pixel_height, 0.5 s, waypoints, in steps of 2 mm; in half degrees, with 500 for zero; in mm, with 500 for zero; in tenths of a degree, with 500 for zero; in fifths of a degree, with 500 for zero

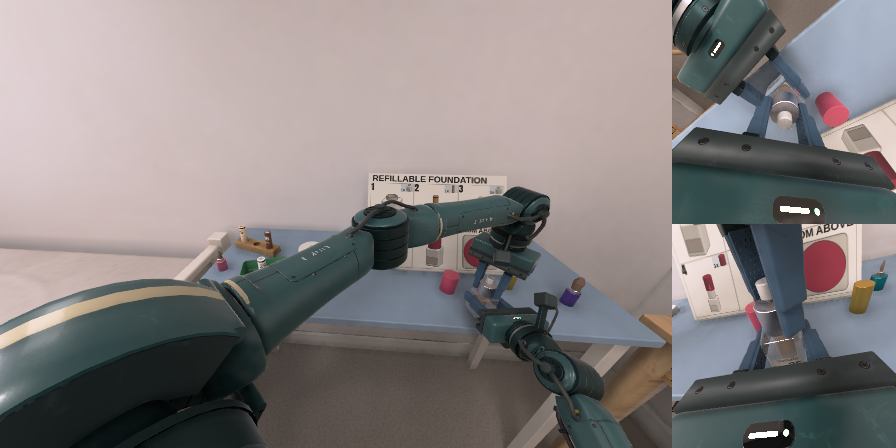R 354 413 405, -3 20 98, 100 -1 3, 44. L 356 374 397, 0 100 1, -59 -1 81, 34. Base. Head 44 27. Camera 1212, 0 46 89, 100 0 0

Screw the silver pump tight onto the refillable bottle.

R479296399498500502477 L487287419500500500490 B500500500
